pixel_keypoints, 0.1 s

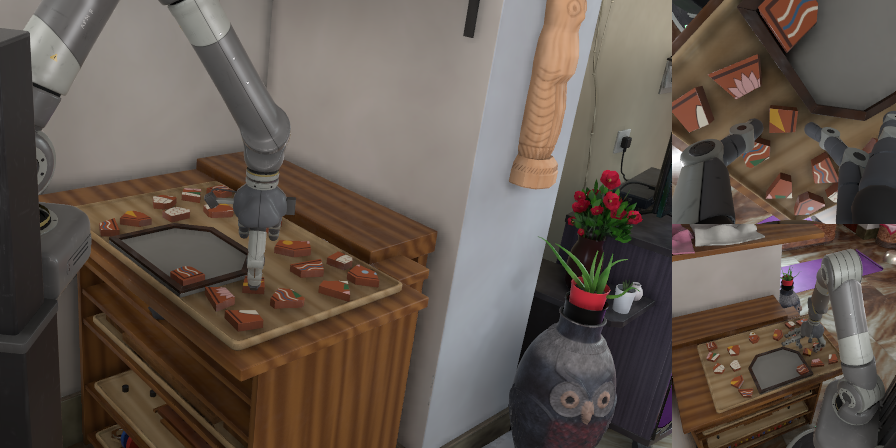R -155 84 1452, -11 90 42, -5 -42 90, 56, tips 0 -41 176, 30 125 157, 0 39 178, -30 125 157. Base. Camera 706, 10 -92 -38

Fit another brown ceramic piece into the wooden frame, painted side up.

R423480501418580499420550502t500500500i500500501m500500500r500500501 B500500500
